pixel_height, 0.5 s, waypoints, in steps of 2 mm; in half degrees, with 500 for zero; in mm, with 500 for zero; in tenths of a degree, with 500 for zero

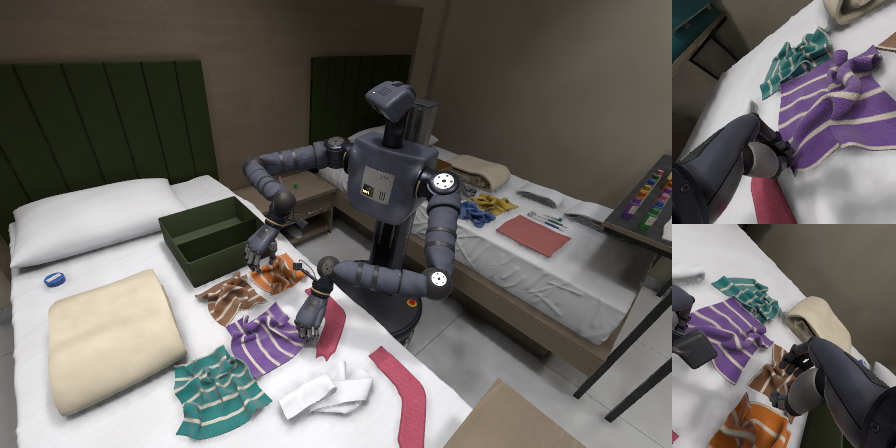R -182 706 776, 0 100 0, -64 0 -77, 36, tips 15 21 124, 21 72 125, 4 72 125, -12 73 122, -28 75 109. L -37 832 619, 0 100 0, 47 0 88, 0, tips 15 -38 125, 22 -51 126, 4 -48 126, -13 -47 122, -27 -49 110. Base. Camera 1437, 4 56 83, 100 -7 0

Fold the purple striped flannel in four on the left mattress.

R266279346500500500500t500500499i500500500m500500501r500500500l500500500 L305333310496534496500t505456474i496525487m501513493r500500500l500500500 B500500500
